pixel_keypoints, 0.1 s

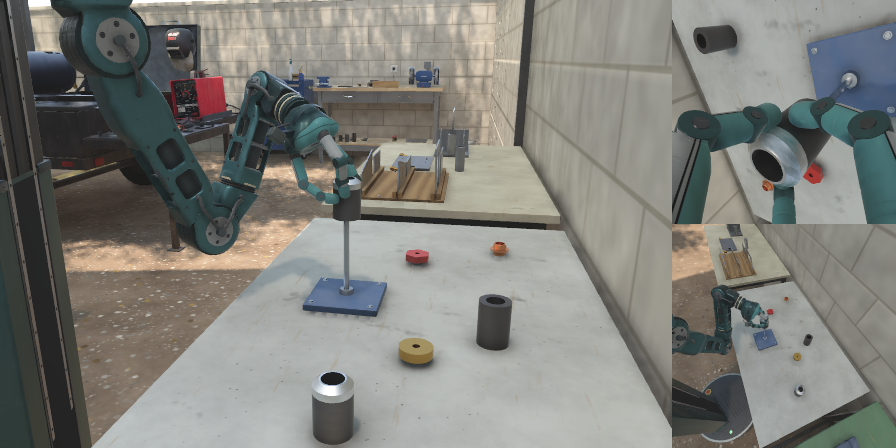R 8 -52 957, 46 88 -5, -37 25 89, 34, tips 0 -11 150, 12 7 150, -44 26 152. Base. Camera 419, -1 -96 -28

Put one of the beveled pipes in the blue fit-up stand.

R471397512508484520499494505t498505497i487501495m524486494
